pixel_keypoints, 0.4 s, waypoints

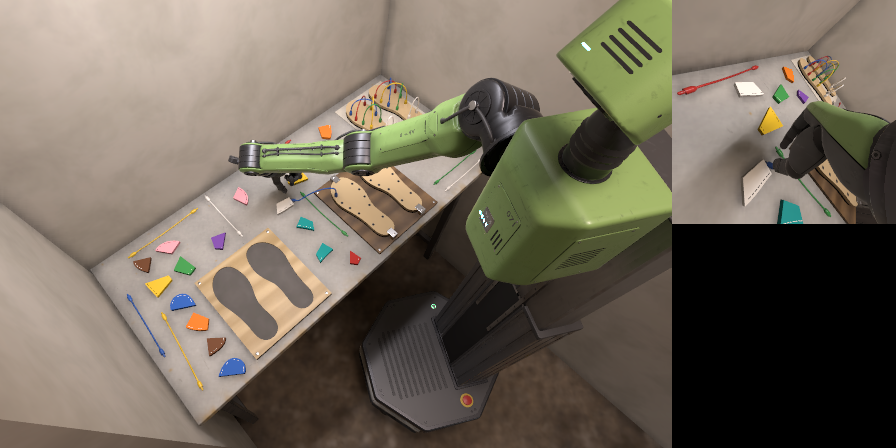R -144 -115 1256, 11 64 76, 55 -68 49, 9, tips 15 30 124, 15 64 125, 6 44 75, -10 40 66. Base. Camera 1105, 1 -49 -87

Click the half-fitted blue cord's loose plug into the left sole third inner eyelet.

R445406500450457499458446500t500500500i499500500m500500500r500500500
